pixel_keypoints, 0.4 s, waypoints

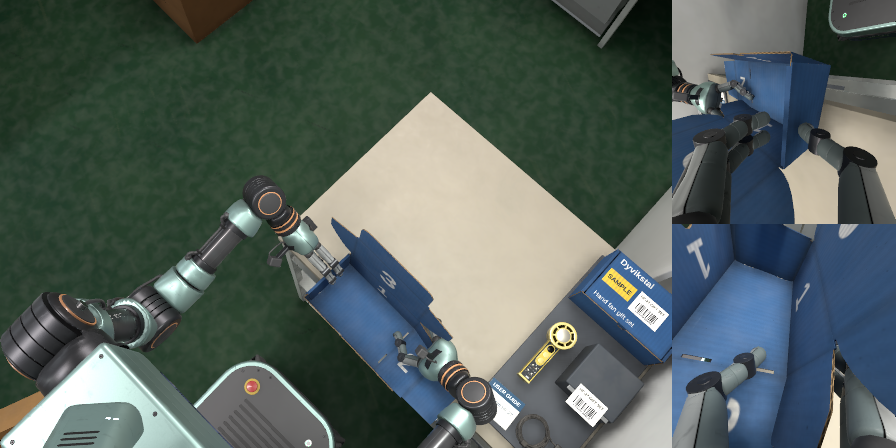R 155 224 1381, -48 -49 73, 59 -79 -14, 40, tips 0 -29 145, 12 28 147, -12 28 147. L -16 100 1354, 52 65 56, -50 -30 81, 31, tips 0 25 145, 12 -23 147, -12 -23 146. Base. Camera 2234, 0 -28 -96

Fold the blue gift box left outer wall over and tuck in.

R602705506561669507579635506t500494501i500497499m500500500 L457504512488558498496565499t500500500i500499500m500500500
